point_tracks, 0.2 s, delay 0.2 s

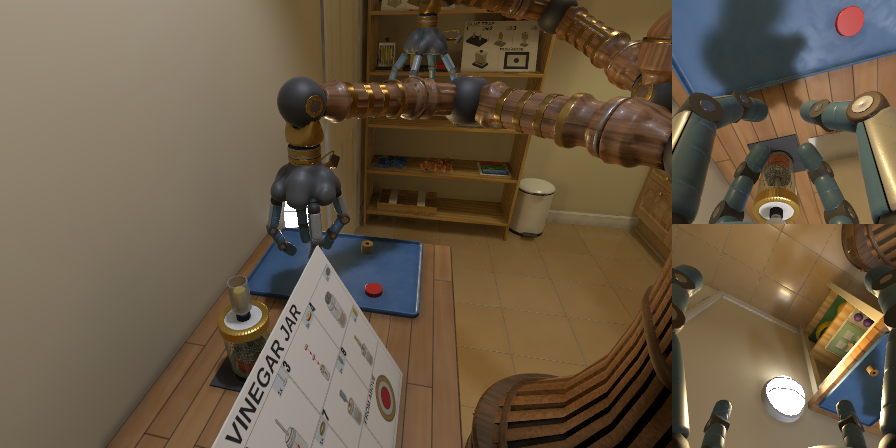R 277 -434 1207, 2 87 49, -50 44 -75, 195, tips 0 -110 179, 109 0 179, 0 109 179, -109 0 179. L -55 41 766, 1 87 49, 96 -15 24, 52, tips 0 36 179, 36 0 179, 0 -36 179, -35 0 179. Base. Camera 586, -2 -87 -50
0: (424.5, 47.9, 1.148)
1: (430.9, 83.5, 1.288)
2: (409.3, 94.7, 1.126)
3: (0.000, -0.110, 0.179)
4: (0.109, 0.000, 0.179)
5: (0.000, 0.109, 0.179)
6: (-0.109, 0.000, 0.179)
10: (305.5, 189.7, 0.707)
11: (325.2, 240.4, 0.775)
12: (291.0, 246.1, 0.758)
13: (0.000, 0.036, 0.179)
14: (0.036, 0.000, 0.179)
15: (0.000, -0.036, 0.179)
16: (-0.035, 0.000, 0.179)
base: (0.000, 0.000, 0.000)

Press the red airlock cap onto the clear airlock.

0: (424.5, 47.9, 1.147)
1: (431.0, 83.6, 1.287)
2: (409.3, 94.7, 1.126)
10: (344.3, 206.5, 0.761)
11: (360.0, 252.4, 0.829)
12: (328.7, 258.1, 0.812)
